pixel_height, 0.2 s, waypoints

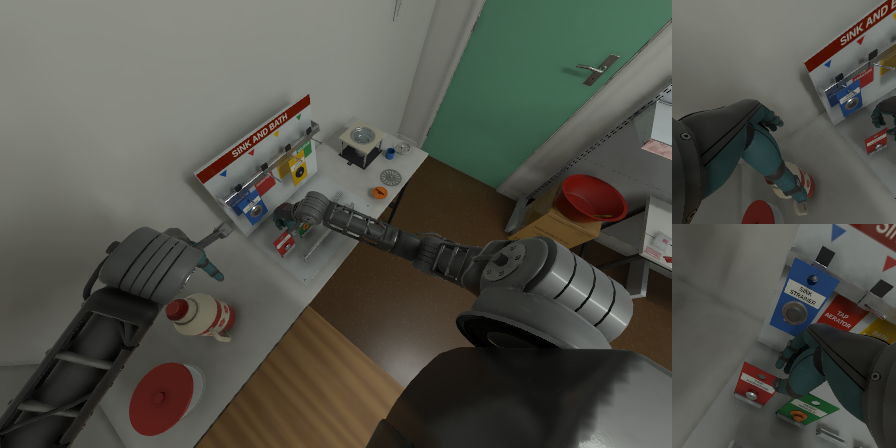R -181 711 366, -14 98 -11, -79 -5 62, 16, tips 16 32 124, 24 62 126, 7 62 126, -10 40 66. L -285 451 158, 0 100 0, 79 0 -61, 96, tips 15 12 123, 21 -106 124, 4 -106 125, -13 -107 122. Camera 872, 0 88 48, 100 0 0

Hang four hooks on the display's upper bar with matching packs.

R286230142500500500500t500500500i500501500m500501500r500501499 L200258422
